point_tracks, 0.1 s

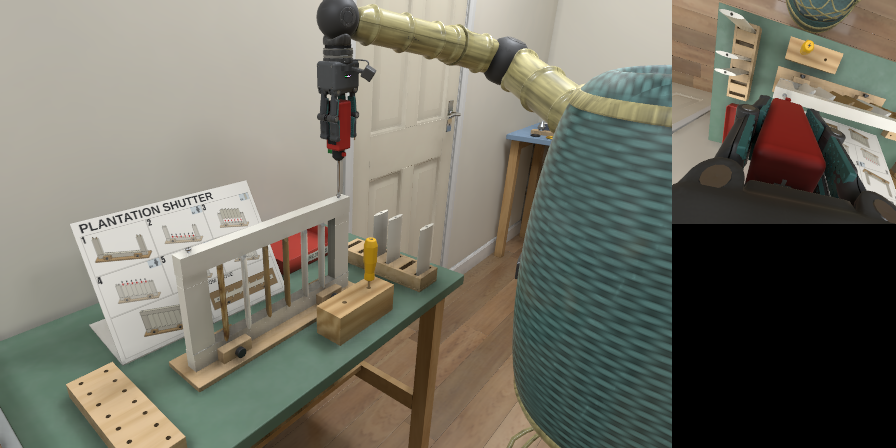R 6 -210 1031, 1 92 40, -68 30 -67, 42. Base. Camera 623, 0 -92 -39
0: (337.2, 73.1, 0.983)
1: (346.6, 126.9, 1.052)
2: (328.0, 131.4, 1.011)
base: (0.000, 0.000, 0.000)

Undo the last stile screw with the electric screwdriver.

0: (336.4, 69.7, 0.982)
1: (344.8, 124.3, 1.047)
2: (329.2, 127.9, 1.012)
